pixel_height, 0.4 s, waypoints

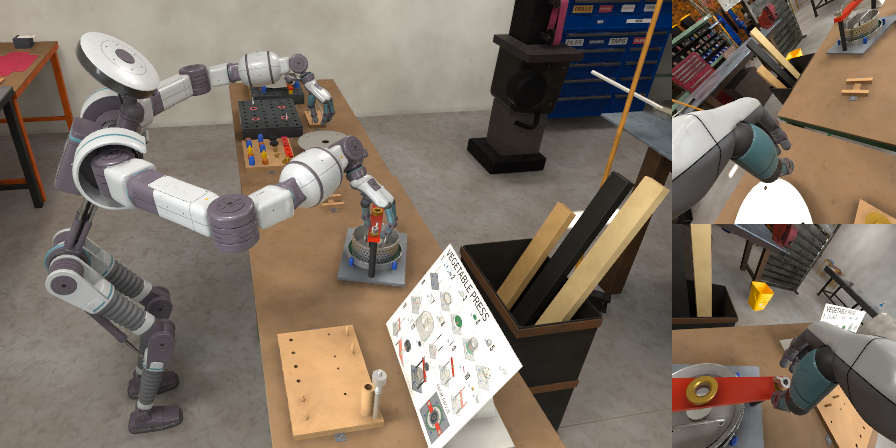R 150 914 1413, 0 100 0, 79 0 -61, 45, tips 21 25 153, 30 91 154, 6 91 154. L -47 913 2261, 0 100 1, -89 0 45, 16, tips 21 -40 153, 30 -76 155, 6 -76 155. Base. Camera 1107, 1 54 84, 100 -3 0

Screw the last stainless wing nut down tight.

R390227196500500500500t500499500i500500500m500500500 L319119193500500500500t500500500i500500500m500499499 B500500500
